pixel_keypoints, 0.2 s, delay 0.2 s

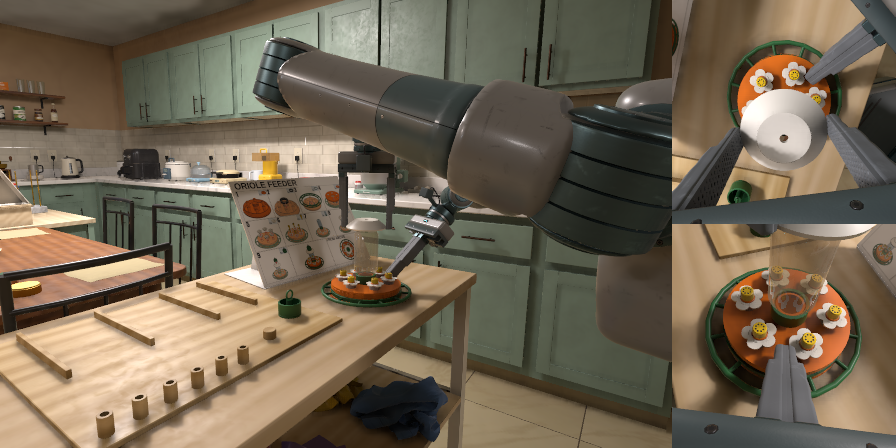R 141 119 1005, -66 73 -15, -38 -16 91, 0. L 72 -3 956, 0 99 17, 96 5 -27, 95. Base. Camera 1154, 0 -99 -17

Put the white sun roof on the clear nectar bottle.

R586520501557575501553571501 L530427502551505503507502501 B500500500
